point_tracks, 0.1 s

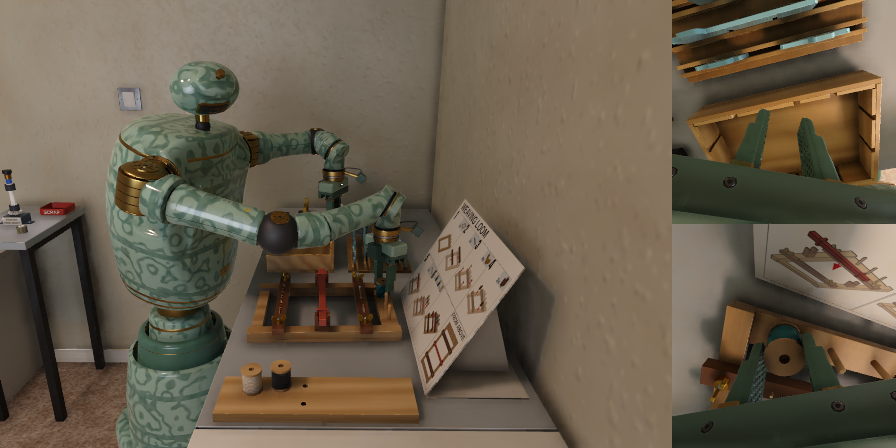R 121 150 1255, -1 95 32, 54 28 -80, 36. L -7 -19 1527, -1 95 32, -45 29 -85, 30. Base. Camera 602, 1 -95 -32
0: (385.1, 237.7, 1.216)
1: (376.3, 278.3, 1.277)
2: (389.9, 286.5, 1.232)
10: (332.8, 178.7, 1.488)
11: (328.8, 219.1, 1.506)
12: (336.2, 214.5, 1.549)
base: (0.000, 0.000, 0.000)

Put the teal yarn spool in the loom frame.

0: (385.2, 238.1, 1.215)
1: (374.6, 277.6, 1.282)
2: (391.8, 288.0, 1.226)
10: (332.9, 178.7, 1.488)
11: (328.8, 219.1, 1.506)
12: (336.2, 214.6, 1.548)
